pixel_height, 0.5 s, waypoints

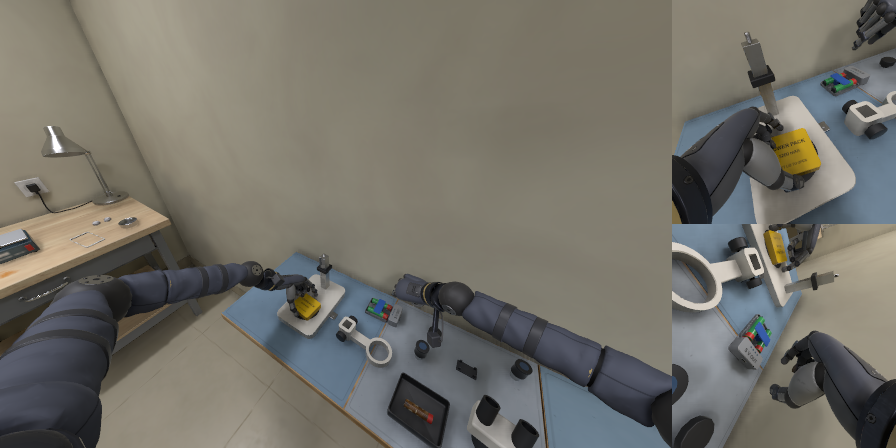R 225 586 462, 27 84 48, -87 0 49, 22, tips 15 21 124, 15 73 126, 6 43 74, -10 41 66, -21 39 59. L -101 637 486, 38 89 -25, -59 2 -81, 55, tips 15 1 124, 15 -95 126, 6 -44 74, -10 -40 66, -21 -39 60. Camera 676, 0 55 84, 100 0 0

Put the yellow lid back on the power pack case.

R406298090500500500499t500500500i500500500m500500500r500500500l500500499 L305302039500500500473t500486500i500512500m500500500r500500499l500500500
